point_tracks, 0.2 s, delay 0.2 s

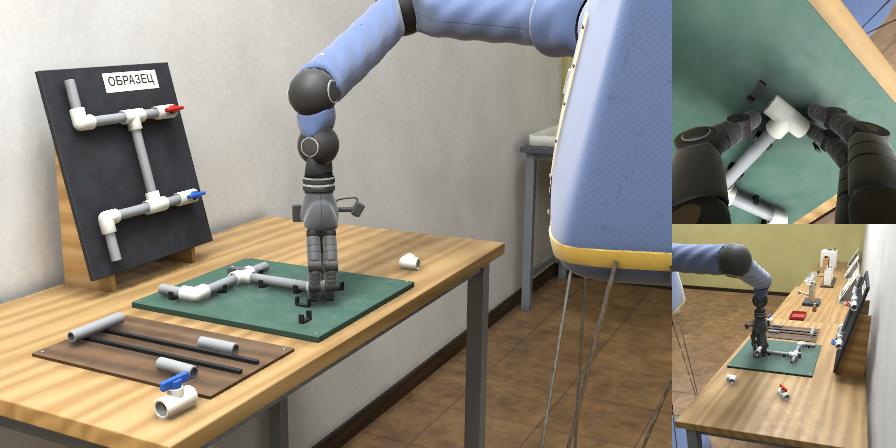R -30 113 1724, 1 98 20, 11 20 -97, 61, tips 0 -42 176, 15 41 178, -15 42 178. Base. Camera 514, -1 -98 -22
0: (318.2, 220.5, 1.700)
1: (317.1, 277.2, 1.764)
2: (321.0, 288.4, 1.685)
3: (0.000, -0.042, 0.176)
4: (0.015, 0.041, 0.178)
5: (-0.015, 0.042, 0.178)
base: (0.000, 0.000, 0.000)

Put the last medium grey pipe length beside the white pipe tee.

0: (317.7, 216.5, 1.699)
1: (316.5, 273.1, 1.764)
2: (320.5, 284.7, 1.682)
3: (0.000, -0.044, 0.176)
4: (0.015, 0.043, 0.178)
5: (-0.015, 0.043, 0.178)
